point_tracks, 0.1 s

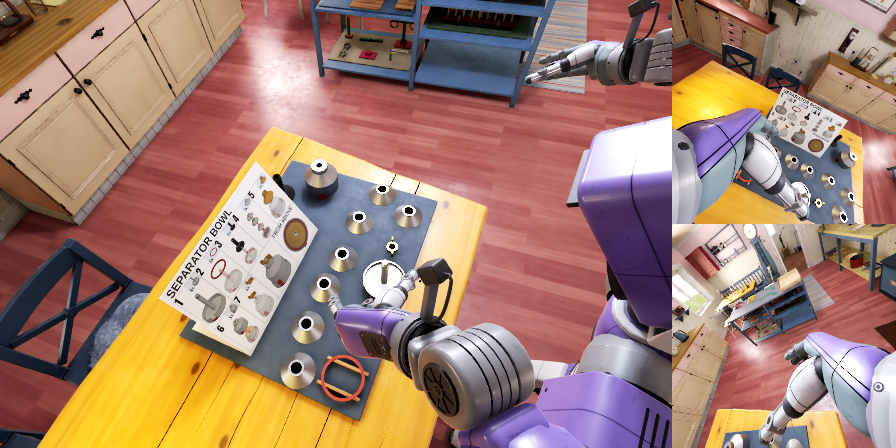R 386 -291 713, -73 3 68, 57 -51 64, 96, tips 15 -12 123, 21 106 124, 4 106 125, -13 107 122. L 50 90 520, 19 -28 94, 90 -34 -28, 72, tips 15 12 123, 15 -105 124, 6 -44 75, -10 -41 69. Base. Camera 1874, -8 -54 -84
0: (617.4, 47.3, 0.632)
1: (531.6, 77.7, 0.676)
2: (545.2, 62.1, 0.751)
3: (0.015, -0.012, 0.123)
4: (0.021, 0.106, 0.124)
5: (0.004, 0.106, 0.125)
6: (-0.013, 0.107, 0.122)
10: (360.4, 337.8, 0.407)
11: (402.6, 278.5, 0.507)
12: (341.0, 297.8, 0.533)
13: (0.015, 0.012, 0.123)
14: (0.015, -0.105, 0.124)
15: (0.006, -0.044, 0.075)
16: (-0.010, -0.041, 0.069)
base: (0.000, 0.000, 0.000)

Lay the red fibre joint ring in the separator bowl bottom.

0: (617.7, 47.2, 0.632)
1: (531.8, 77.5, 0.676)
2: (545.4, 62.0, 0.750)
10: (360.5, 338.3, 0.408)
11: (401.1, 279.6, 0.509)
12: (342.3, 297.9, 0.534)
13: (0.015, 0.010, 0.124)
14: (0.015, -0.097, 0.126)
16: (-0.010, -0.041, 0.066)
